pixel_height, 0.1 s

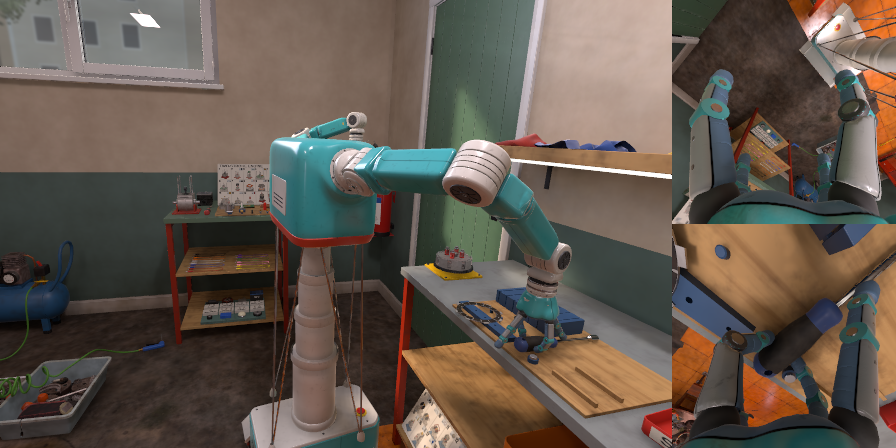R 463 455 736, 0 100 0, 24 0 -97, 28, tips 0 -23 123, 88 0 115, 0 18 123, -89 0 114. L 88 152 1601, 0 100 0, 36 0 -93, 126, tips 0 73 123, 73 0 123, 0 -73 123, -73 0 123. Base. Camera 482, 1 24 97, 100 -3 0

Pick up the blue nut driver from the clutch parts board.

R530342028500500500485t500508497i500500501m500490496r502500502 B500500500
